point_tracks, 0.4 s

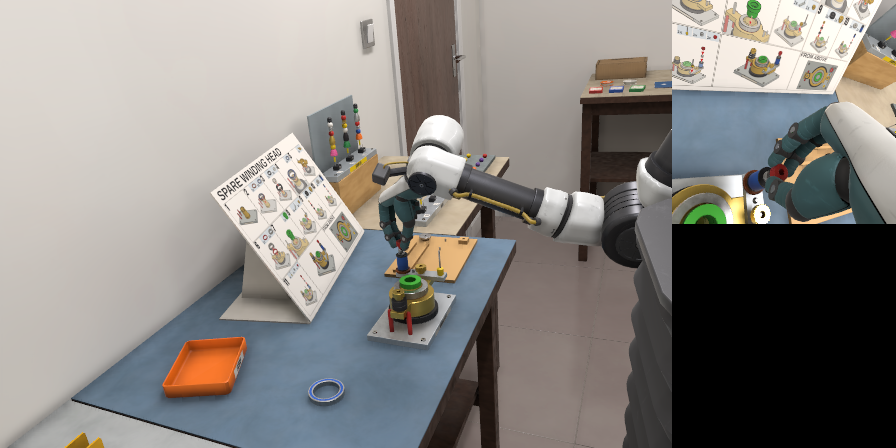R 120 32 1070, 13 92 36, -52 -25 82, 6, tips 17 36 124, 24 58 125, 6 57 125, -9 40 59, -21 39 53. Base. Camera 567, -13 -92 -37
0: (393.9, 178.2, 1.027)
1: (404.6, 242.3, 1.060)
2: (395.8, 238.3, 1.081)
3: (0.017, 0.036, 0.124)
4: (0.024, 0.058, 0.125)
5: (0.006, 0.057, 0.125)
6: (-0.009, 0.040, 0.059)
7: (-0.021, 0.039, 0.053)
base: (0.000, 0.000, 0.000)

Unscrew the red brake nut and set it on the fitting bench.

0: (394.4, 177.8, 1.027)
1: (406.1, 239.5, 1.069)
2: (395.2, 240.2, 1.073)
3: (0.015, 0.048, 0.120)
4: (0.023, 0.051, 0.123)
5: (0.006, 0.052, 0.123)
6: (-0.010, 0.042, 0.057)
7: (-0.021, 0.040, 0.052)
